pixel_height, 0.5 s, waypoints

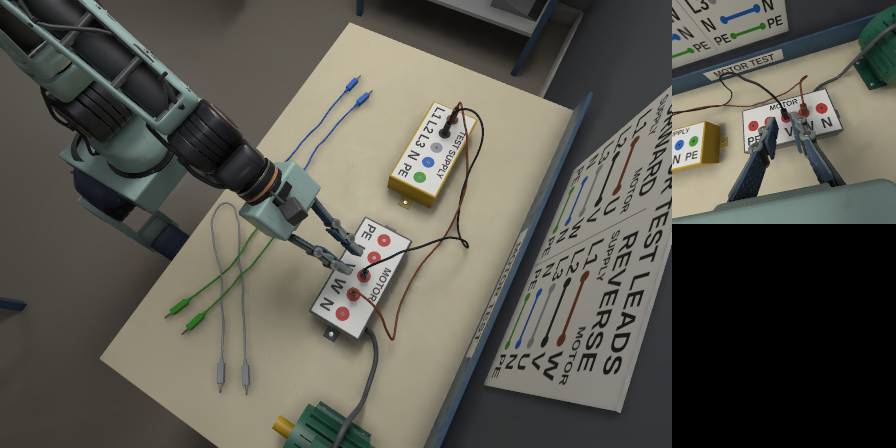R -13 582 160, 58 74 -34, -51 1 -86, 24. Base. Camera 700, -5 94 35, 100 5 0

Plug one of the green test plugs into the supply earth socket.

R313248159486490525508 B500500500
